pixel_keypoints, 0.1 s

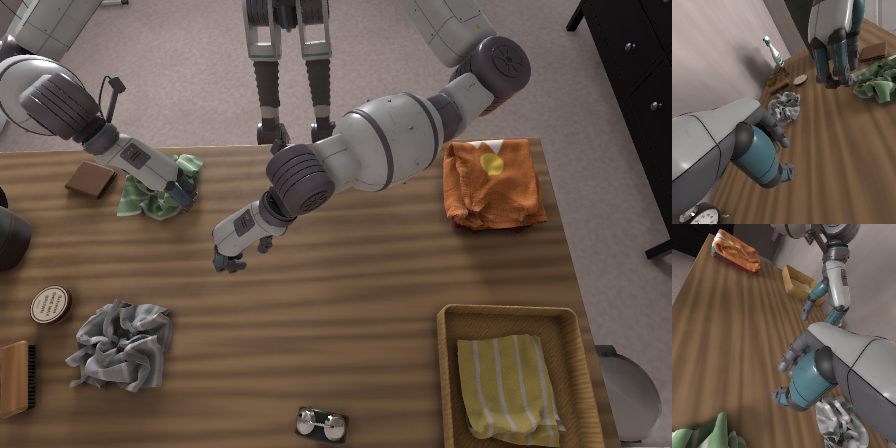R -345 -69 803, -1 39 92, 86 48 -19, 30, tips 21 33 153, 30 83 155, 6 83 154. L -173 56 746, -2 44 90, 90 -38 21, 30, tips 21 -33 153, 30 -83 155, 6 -83 154. Base. Camera 1641, -6 -41 -91

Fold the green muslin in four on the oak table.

R314386536327424529347438533t500500500i500500500m500500500 L389489531411523525391534527t500500500i500500500m500500500 B500500500
